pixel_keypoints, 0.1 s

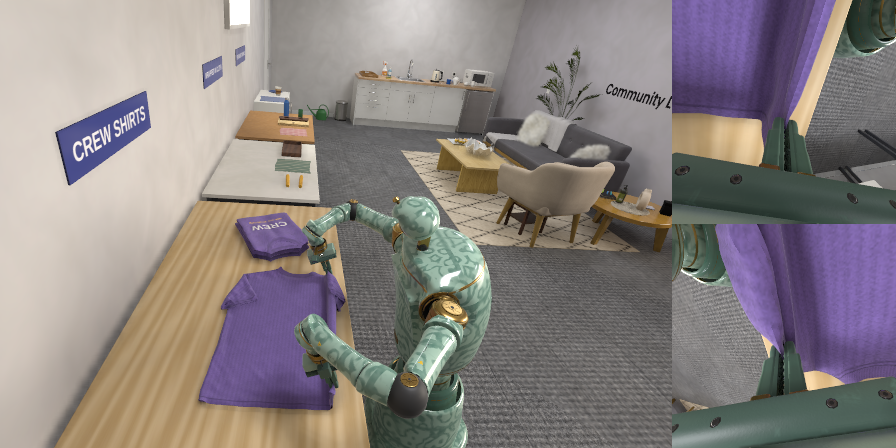R -29 202 1610, 29 84 46, -95 29 8, 3. L -7 458 1107, 27 84 47, 96 -27 -7, 3. Base. Camera 1781, 9 -88 -46

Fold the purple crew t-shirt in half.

R477537500489570500486571499 L475696499491737499487739498 B500500500
